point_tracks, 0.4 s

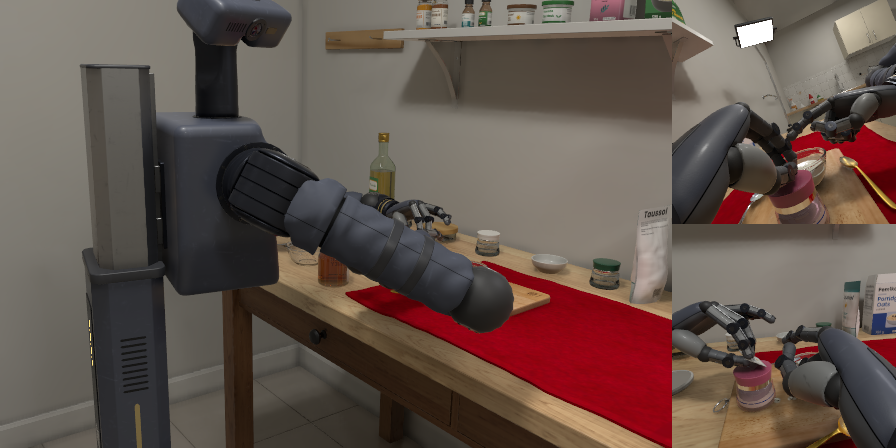R 172 69 1390, 19 37 91, 88 -47 1, 0, tips 33 78 94, 29 110 121, 5 41 64, -10 38 59, -22 37 55. L 189 32 1451, 29 75 -60, -50 65 57, 0, tips 15 -38 124, 21 -50 123, 5 -50 122, -13 -110 121, -30 -107 101. Base. Camera 1230, 2 -97 -23
0: (411.4, 235.3, 1.281)
1: (412.0, 257.7, 1.390)
2: (420.4, 253.3, 1.390)
3: (0.033, 0.078, 0.094)
4: (0.029, 0.110, 0.121)
5: (0.005, 0.041, 0.064)
6: (-0.010, 0.038, 0.059)
7: (-0.022, 0.037, 0.055)
10: (401.4, 198.2, 1.523)
11: (417.7, 240.4, 1.457)
12: (422.9, 234.7, 1.445)
13: (0.015, -0.038, 0.124)
14: (0.021, -0.050, 0.123)
15: (0.005, -0.050, 0.122)
16: (-0.013, -0.110, 0.121)
17: (-0.030, -0.107, 0.101)
base: (0.000, 0.000, 0.000)

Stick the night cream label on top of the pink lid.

0: (406.3, 243.7, 1.305)
1: (406.7, 264.3, 1.415)
2: (414.8, 259.8, 1.415)
3: (0.033, 0.078, 0.095)
5: (0.005, 0.040, 0.065)
6: (-0.010, 0.037, 0.059)
10: (403.9, 199.1, 1.523)
11: (418.1, 241.8, 1.457)
12: (423.4, 236.2, 1.445)
13: (0.015, -0.045, 0.122)
14: (0.021, -0.045, 0.121)
15: (0.005, -0.045, 0.120)
16: (-0.012, -0.109, 0.121)
17: (-0.030, -0.108, 0.100)
